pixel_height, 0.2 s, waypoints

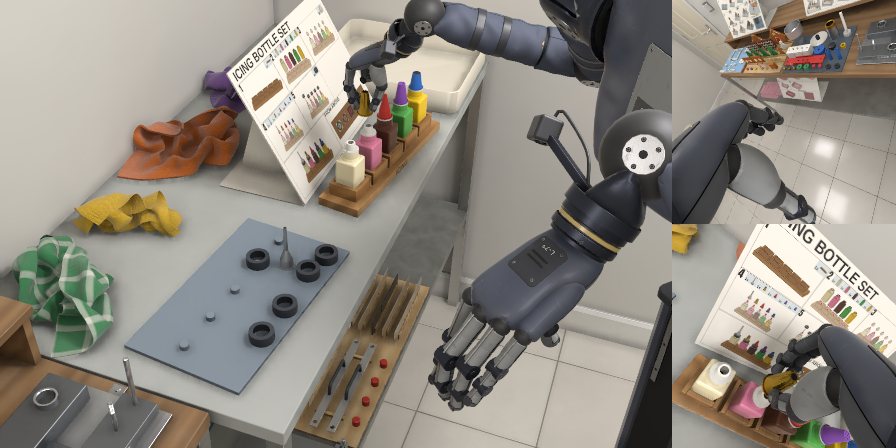R 55 806 1410, 0 100 0, -87 0 50, 15, tips 14 32 124, 24 61 126, 6 62 125, -10 43 56, -22 41 51. L 145 560 524, 0 100 0, 90 0 44, 96, tips 15 12 123, 21 -106 124, 4 -106 125, -13 -107 122, -28 -104 102. Camera 997, 0 62 79, 100 0 0

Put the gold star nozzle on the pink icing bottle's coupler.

R368107175500500500485t502512496i499493498m500496498r500500500l501499501 L495356437500500500500
